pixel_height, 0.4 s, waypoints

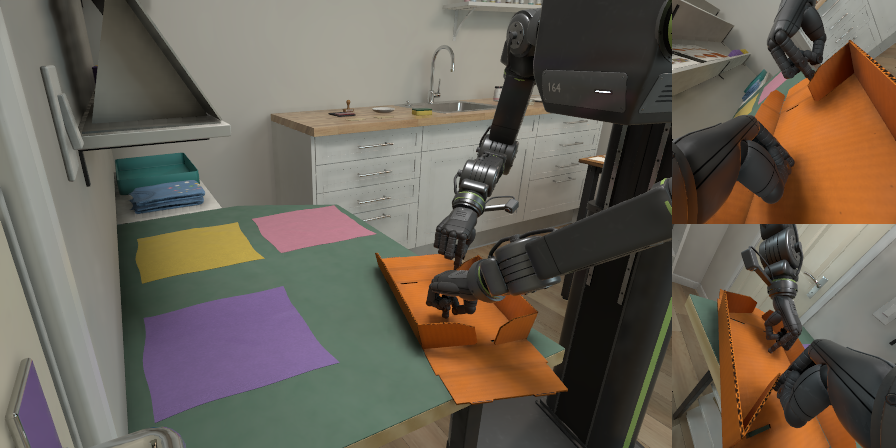R 230 387 742, -15 97 -21, -54 -26 -80, 0, tips 18 37 67, 15 39 104, 5 36 63, -8 34 55, -19 32 50. L 188 422 632, -13 98 17, 60 21 -77, 0, tips 18 -37 67, 14 -40 105, 5 -36 62, -8 -33 56, -19 -33 51. Base. Camera 435, 0 37 93, 100 1 0

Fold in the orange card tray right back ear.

R447261050t500500500i500500500m500501499r500500500l500500501 L445316008499500500500t500500500i499498501m500500500r500500500l500500500 B500500500
